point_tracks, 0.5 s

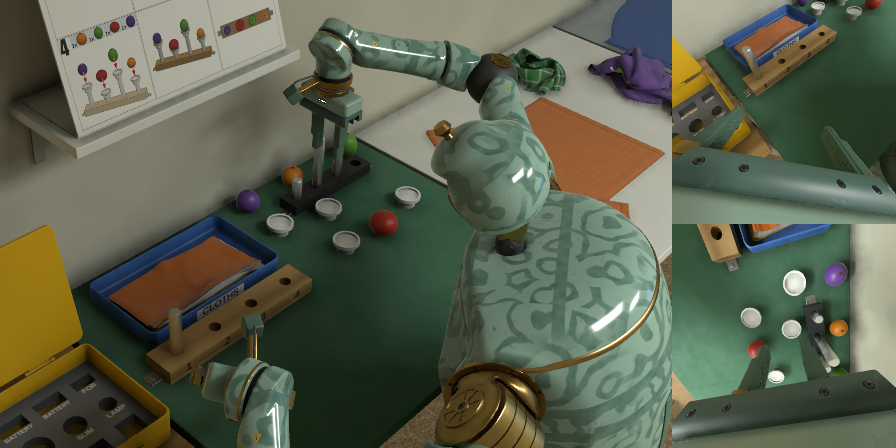R -15 -143 1822, -7 80 60, -74 -44 50, 40. L -141 228 1401, -23 10 97, 94 27 19, 110. Base. Camera 1172, 7 -79 -60
0: (331.0, 88.6, 1.750)
1: (339.0, 152.2, 1.807)
2: (314.9, 139.1, 1.837)
10: (248.0, 389.1, 1.285)
11: (279.5, 394.4, 1.414)
12: (191.5, 372.8, 1.389)
base: (0.000, 0.000, 0.000)

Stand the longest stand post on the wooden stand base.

0: (326.1, 70.7, 1.826)
1: (334.0, 132.1, 1.884)
2: (311.0, 119.7, 1.914)
10: (247.7, 389.3, 1.285)
11: (279.4, 394.6, 1.414)
12: (191.2, 373.0, 1.389)
